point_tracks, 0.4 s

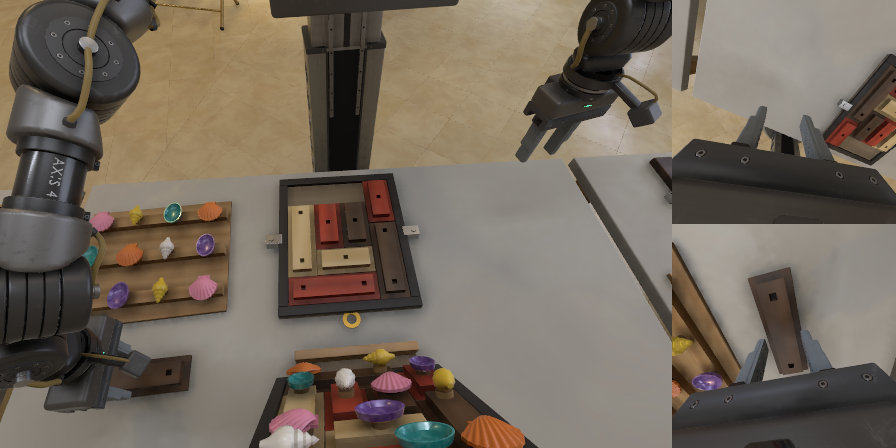R -326 232 526, -1 54 84, 12 83 -54, 47. L 341 -126 576, -1 55 84, -95 27 -18, 47. Camera 1393, 1 -54 -84
0: (74.8, 356.9, 0.426)
1: (128.3, 351.0, 0.544)
2: (118.9, 397.6, 0.508)
10: (580.7, 85.9, 0.476)
11: (520.2, 153.1, 0.570)
12: (553.7, 144.1, 0.583)

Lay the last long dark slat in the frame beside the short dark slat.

0: (79.5, 357.8, 0.432)
1: (131.4, 351.8, 0.551)
2: (122.2, 397.9, 0.515)
10: (580.9, 86.0, 0.476)
11: (520.4, 153.2, 0.570)
12: (553.9, 144.2, 0.583)
